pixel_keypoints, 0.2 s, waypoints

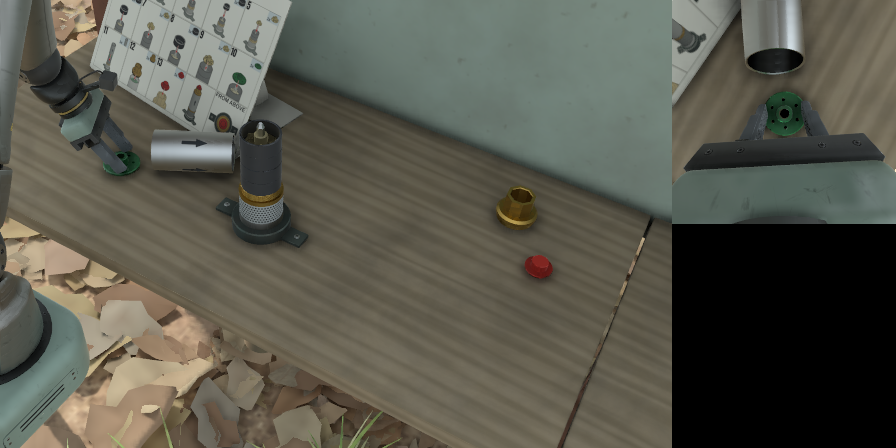R -386 -123 1421, 45 63 63, 0 71 -71, 48. Base. Camera 967, 6 -70 -71

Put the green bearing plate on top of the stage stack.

R243324500287389490284404510
